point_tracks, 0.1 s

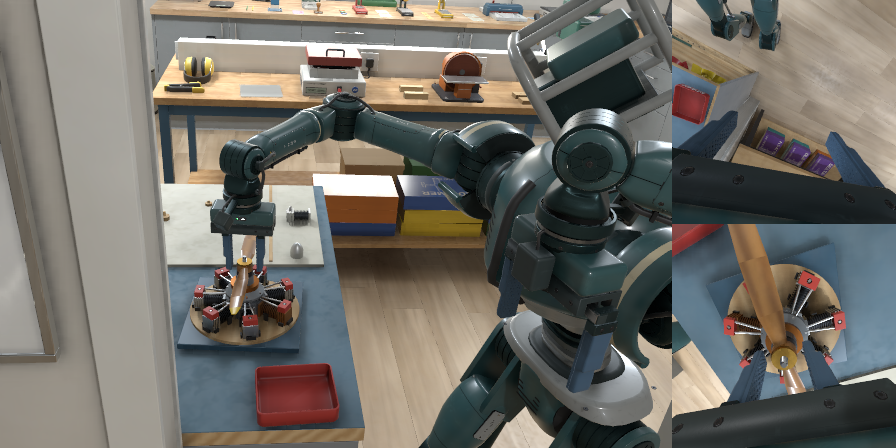R -171 73 1156, -5 88 48, -100 -6 1, 46. L 211 119 633, -6 88 47, 34 46 -82, 110. Base. Camera 743, 6 -88 -47
0: (242.2, 204.9, 1.098)
1: (261.2, 262.9, 1.155)
2: (226.3, 260.7, 1.156)
10: (567.8, 237.5, 0.576)
11: (582.4, 381.4, 0.580)
12: (504.5, 302.8, 0.686)
base: (0.000, 0.000, 0.000)

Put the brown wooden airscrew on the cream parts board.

0: (242.8, 205.0, 1.098)
1: (250.7, 262.3, 1.156)
2: (237.0, 261.4, 1.156)
